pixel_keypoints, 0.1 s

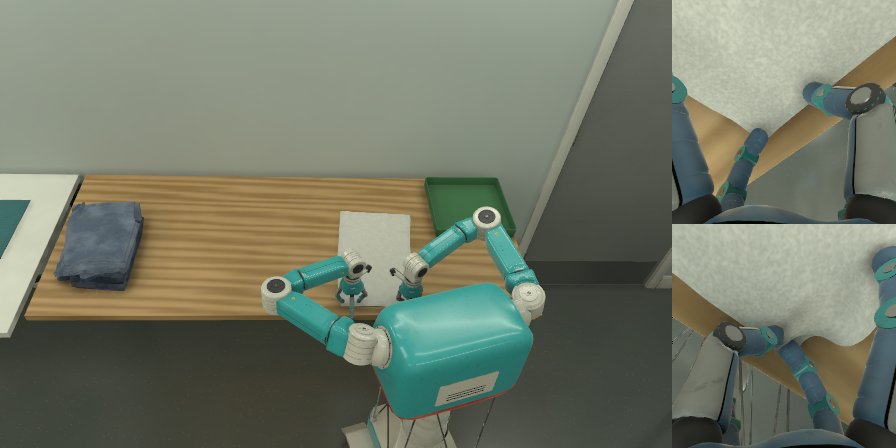R 263 291 2024, -3 70 71, 100 1 3, 0, tips 0 -8 120, 77 0 120, 0 4 118, -80 0 120. L 54 277 2009, -2 70 71, 100 0 3, 42, tips 0 27 123, 96 0 109, 0 -28 123, -96 0 108. Base. Camera 1643, 4 -70 -71

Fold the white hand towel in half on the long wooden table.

R575587501568618501573618501t500524480i499500501m500469470r496500496 L515581500t500500500i501500499m500500500r500500500 B500500500
